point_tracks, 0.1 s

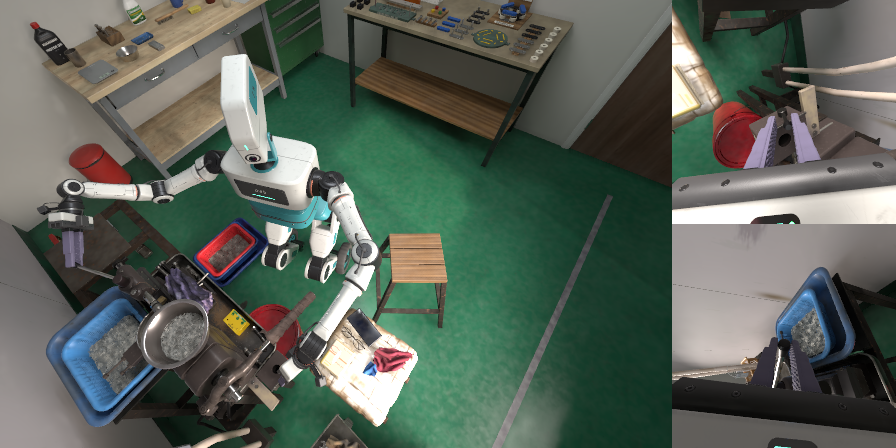R -885 133 1012, 14 98 -10, -1 10 99, 21. L -166 513 996, -40 67 62, -64 29 -72, 25. Base. Camera 1175, -7 -52 -85
0: (71.6, 227.4, 1.025)
1: (68.0, 262.5, 0.992)
2: (78.5, 262.2, 1.033)
10: (296.4, 363.3, 0.922)
11: (279.8, 381.7, 0.980)
12: (290.0, 372.8, 1.013)
base: (0.000, 0.000, 0.000)

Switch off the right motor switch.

0: (62.1, 240.8, 1.001)
1: (61.2, 276.8, 0.975)
2: (65.7, 276.7, 0.995)
10: (300.0, 360.1, 0.936)
11: (283.5, 378.1, 0.995)
12: (293.5, 369.5, 1.027)
